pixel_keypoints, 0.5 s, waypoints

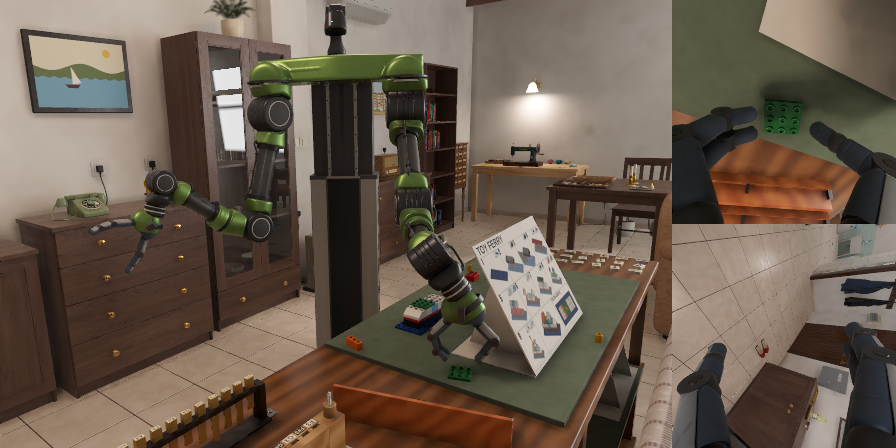R -629 73 1369, -66 64 -40, -45 -76 -47, 126, tips 0 -75 146, 12 74 147, -12 74 147. L 270 291 1046, 3 98 21, 94 4 -34, 52, tips 0 35 133, 12 -34 134, -12 -34 134. Base. Camera 1350, -3 -98 -20

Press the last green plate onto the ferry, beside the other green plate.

Ri500500500m500500500 L625640505642721505605713507t500500500i500500500m500500500 B500500500
